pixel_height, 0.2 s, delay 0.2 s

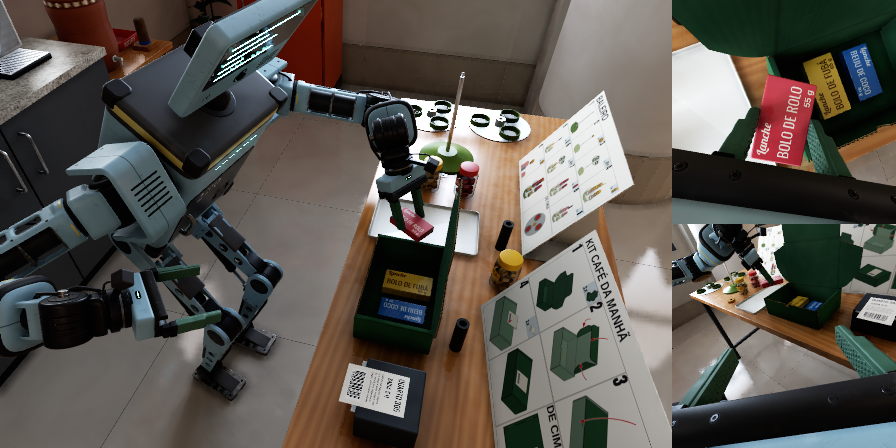R -230 649 514, 84 27 47, 49 -3 -87, 110. L 177 730 796, 27 91 -31, -76 0 -66, 54. Base. Camera 856, 0 68 73, 100 -1 0

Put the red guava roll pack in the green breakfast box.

R202292207 L403242123501469500494 B500500500
